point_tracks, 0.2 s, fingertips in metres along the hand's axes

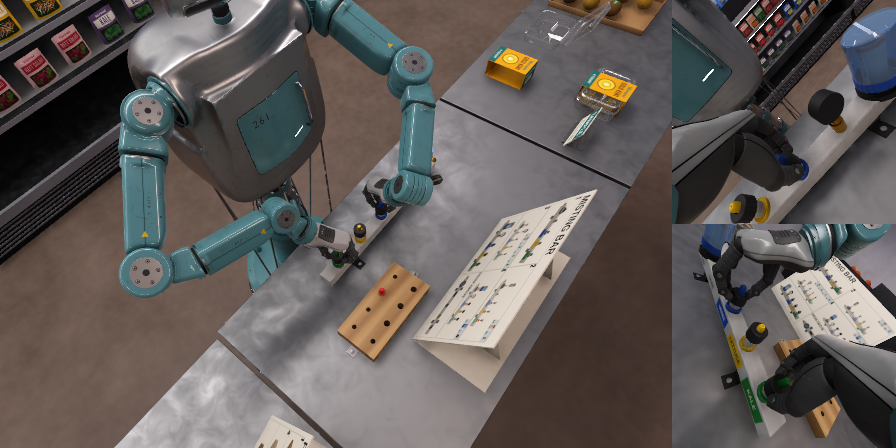R 4 78 1085, 9 52 85, 99 7 -15, 26, tips 14 25 125, 22 66 125, 4 66 125. L 121 -48 1150, 9 51 85, 67 60 -43, 22, tips 21 -29 124, 22 -65 125, 4 -67 126. Base. Camera 1049, -9 -52 -85
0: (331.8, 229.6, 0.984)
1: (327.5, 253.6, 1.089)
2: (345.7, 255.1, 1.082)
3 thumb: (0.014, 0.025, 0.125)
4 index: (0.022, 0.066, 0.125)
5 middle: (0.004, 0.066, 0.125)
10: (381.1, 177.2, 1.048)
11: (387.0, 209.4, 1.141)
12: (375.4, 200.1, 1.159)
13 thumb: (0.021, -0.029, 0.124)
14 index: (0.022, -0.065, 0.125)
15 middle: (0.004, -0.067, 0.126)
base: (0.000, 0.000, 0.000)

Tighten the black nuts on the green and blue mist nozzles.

0: (332.4, 229.7, 0.985)
1: (327.3, 253.6, 1.090)
2: (346.3, 255.3, 1.083)
3 thumb: (0.014, 0.025, 0.124)
4 index: (0.022, 0.068, 0.125)
5 middle: (0.004, 0.068, 0.125)
10: (380.0, 177.8, 1.047)
11: (386.4, 210.5, 1.139)
12: (374.3, 200.8, 1.159)
13 thumb: (0.020, -0.027, 0.124)
15 middle: (0.004, -0.068, 0.126)
